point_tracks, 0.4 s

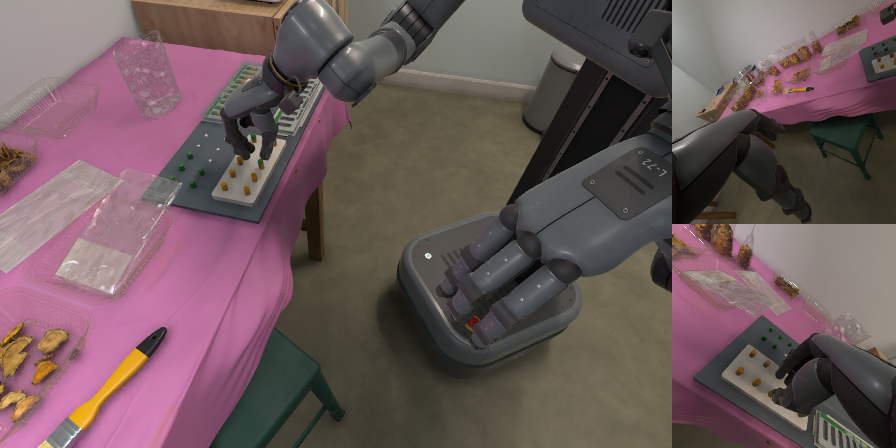R -134 -123 620, -1 62 78, -97 -20 15, 14, tips 17 32 124, 25 62 125, 6 61 125, -13 40 66. L 152 43 313, -1 62 78, 93 -29 24, 96, tips 17 13 122, 29 -106 123, 6 -107 125, -18 -107 121. Camera 1206, 1 -62 -78
0: (240.6, 83.5, 0.526)
1: (263.8, 151.2, 0.617)
2: (245.0, 147.8, 0.622)
3: (0.017, 0.032, 0.124)
4: (0.025, 0.062, 0.125)
5: (0.006, 0.061, 0.125)
6: (-0.013, 0.040, 0.066)
10: (594.5, 168.6, 0.219)
11: (569.7, 252.7, 0.326)
12: (457.3, 296.9, 0.299)
13: (0.017, 0.013, 0.122)
14: (0.029, -0.106, 0.123)
15: (0.006, -0.107, 0.125)
16: (-0.018, -0.107, 0.121)

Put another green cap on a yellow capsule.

0: (194.0, 74.1, 0.534)
1: (223.9, 142.3, 0.625)
2: (205.4, 138.9, 0.630)
3: (0.017, 0.031, 0.124)
5: (0.006, 0.062, 0.125)
10: (593.9, 168.6, 0.219)
11: (569.3, 252.7, 0.326)
12: (456.9, 296.9, 0.299)
